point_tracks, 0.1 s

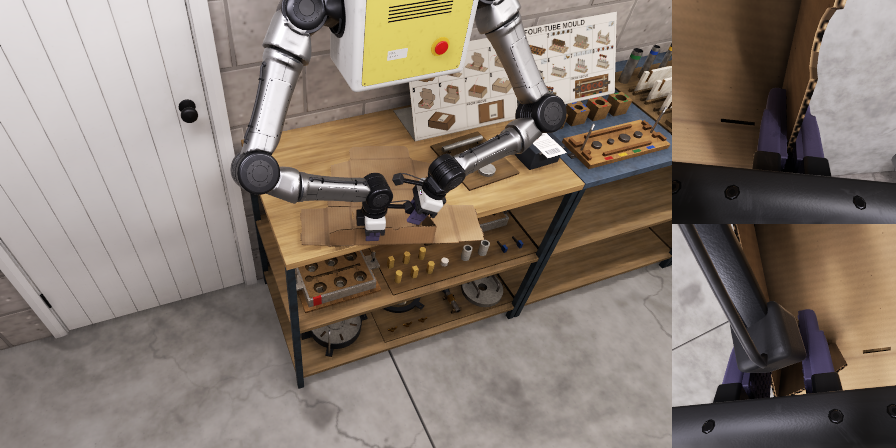R 219 -24 1434, -39 63 67, -4 -74 67, 24. L 104 33 1458, -1 68 73, 5 73 -68, 3. Base. Camera 1153, 1 -66 -75
0: (435.1, 185.5, 1.353)
1: (414.0, 220.1, 1.420)
2: (411.7, 208.7, 1.449)
10: (373.9, 204.6, 1.370)
11: (371.7, 237.3, 1.450)
12: (370.9, 231.4, 1.466)
base: (0.000, 0.000, 0.000)

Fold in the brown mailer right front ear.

0: (429.0, 193.4, 1.343)
1: (407.3, 227.6, 1.409)
2: (405.2, 215.9, 1.438)
10: (374.0, 204.6, 1.371)
11: (371.5, 237.2, 1.451)
12: (370.8, 232.0, 1.465)
